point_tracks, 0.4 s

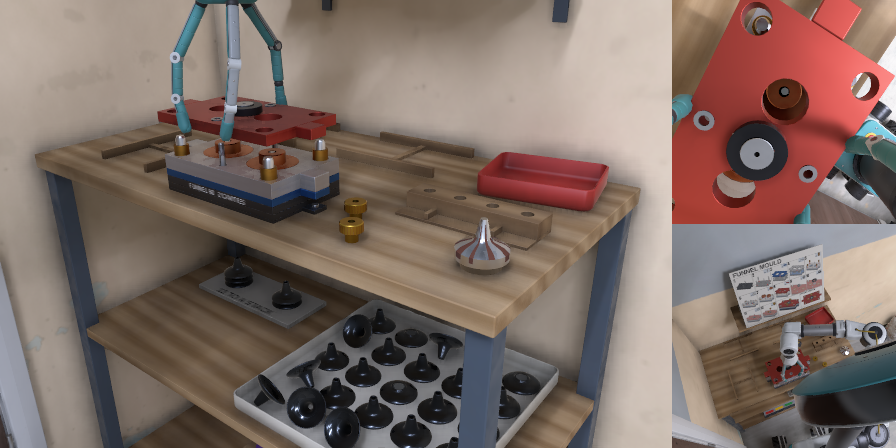R -134 -138 842, 0 93 36, -64 28 -72, 125, tips 0 -91 198, 34 44 203, -41 44 205. Base. Camera 311, -2 -92 -39
0: (226.8, 21.6, 0.798)
1: (271.5, 109.2, 0.894)
2: (187.7, 127.1, 0.789)
3: (0.000, -0.091, 0.198)
4: (0.034, 0.044, 0.203)
5: (-0.041, 0.044, 0.205)
base: (0.000, 0.000, 0.000)

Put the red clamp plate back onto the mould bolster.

0: (228.6, 27.5, 0.798)
1: (269.8, 114.9, 0.889)
2: (195.1, 132.2, 0.796)
3: (0.000, -0.040, 0.203)
4: (0.014, 0.008, 0.199)
5: (-0.022, 0.016, 0.204)
